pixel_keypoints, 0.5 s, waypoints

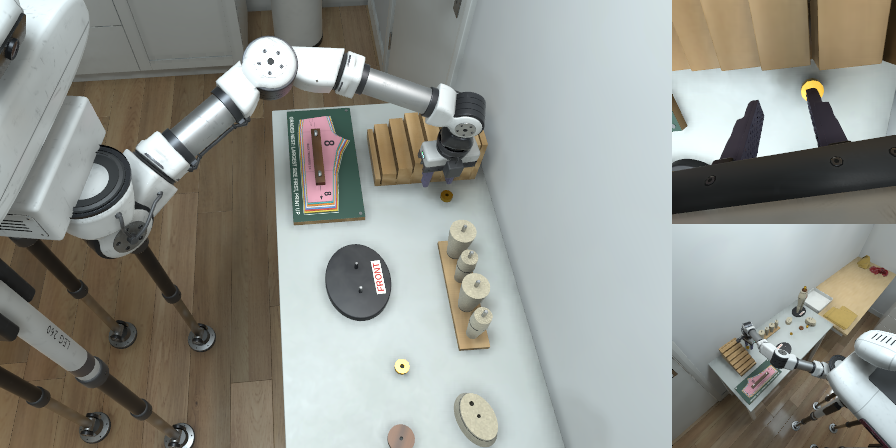R 222 -98 1165, -7 45 89, 98 -14 14, 44. Base. Camera 1010, 1 -52 -85

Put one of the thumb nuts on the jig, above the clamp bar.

R629405515602458511623437519 B500500500
